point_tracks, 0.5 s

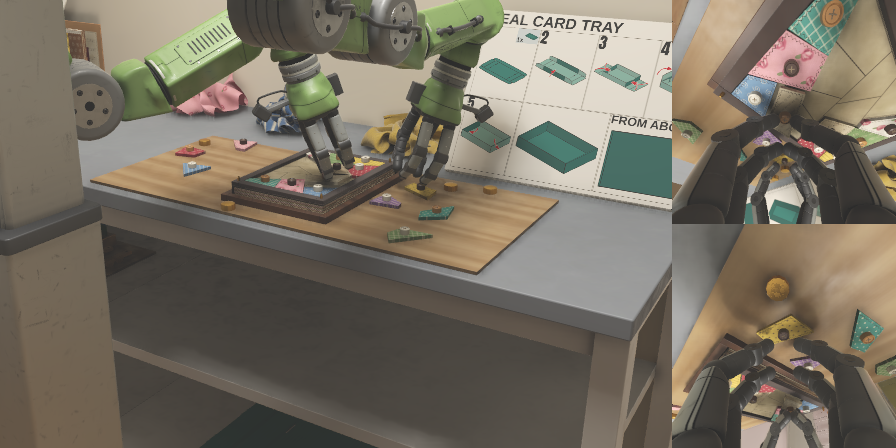R 122 -87 1400, -34 90 28, 21 36 -91, 21, tips 18 -18 147, 18 19 147, -18 18 147, -18 -18 147. L -1 -93 1360, 32 85 41, -24 -35 91, 10, tips 18 13 147, 18 -13 147, -18 -7 146, -18 6 146. Base. Camera 476, 0 -93 -37
0: (439.3, 99.1, 1.367)
1: (407.5, 165.2, 1.419)
2: (414.9, 172.9, 1.382)
3: (0.018, -0.018, 0.147)
4: (0.018, 0.019, 0.147)
5: (-0.018, 0.018, 0.147)
6: (-0.018, -0.018, 0.147)
10: (308.7, 93.0, 1.310)
11: (332.2, 160.4, 1.374)
12: (336.8, 166.0, 1.346)
13: (0.018, 0.013, 0.147)
14: (0.018, -0.013, 0.147)
15: (-0.018, -0.007, 0.146)
16: (-0.018, 0.006, 0.146)
base: (0.000, 0.000, 0.000)

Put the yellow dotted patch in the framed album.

0: (439.2, 107.1, 1.372)
1: (408.9, 174.1, 1.417)
2: (413.6, 179.3, 1.393)
3: (0.018, -0.010, 0.147)
4: (0.018, 0.012, 0.147)
5: (-0.018, 0.010, 0.147)
6: (-0.018, -0.010, 0.147)
10: (308.6, 93.0, 1.310)
11: (332.9, 161.4, 1.369)
12: (336.0, 165.0, 1.351)
13: (0.018, 0.010, 0.146)
14: (0.018, -0.008, 0.145)
15: (-0.018, -0.005, 0.145)
16: (-0.018, 0.004, 0.145)
